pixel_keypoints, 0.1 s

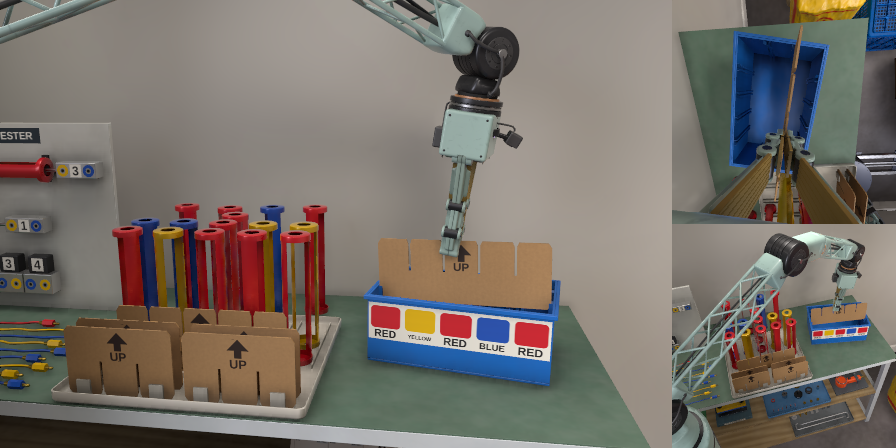R 210 35 1155, -12 96 26, -34 21 -92, 2. Base. Camera 1311, -1 -98 -22

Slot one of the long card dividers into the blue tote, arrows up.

R629457504615549502614552507 B500500500
